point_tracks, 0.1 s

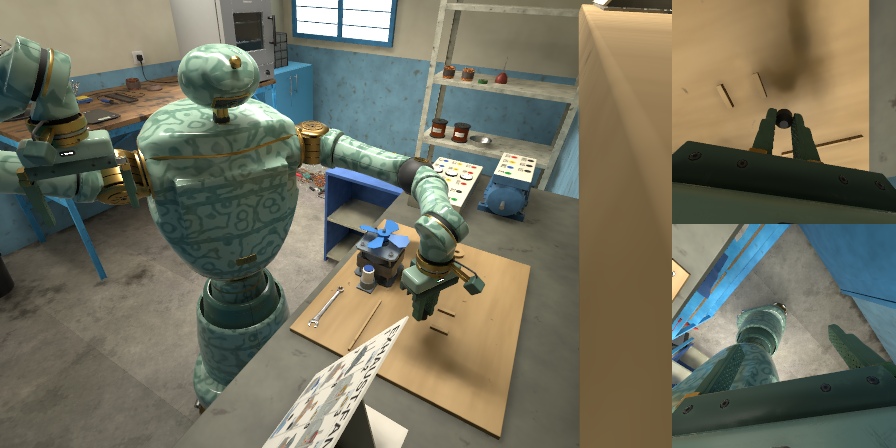R -402 -25 582, -3 83 56, -86 26 -44, 110. L 182 182 733, -1 83 55, -87 26 -42, 21. Base. Camera 633, 3 -83 -56
0: (63.2, 138.0, 0.515)
1: (135.7, 198.8, 0.611)
2: (44.3, 217.9, 0.554)
10: (431.8, 266.3, 0.667)
11: (414.7, 314.0, 0.725)
12: (429.5, 306.8, 0.742)
base: (0.000, 0.000, 0.000)

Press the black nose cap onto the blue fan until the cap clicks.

0: (63.4, 137.9, 0.515)
1: (135.8, 198.7, 0.611)
2: (44.3, 217.8, 0.554)
10: (423.5, 242.5, 0.685)
11: (410.6, 288.8, 0.748)
12: (417.8, 285.6, 0.756)
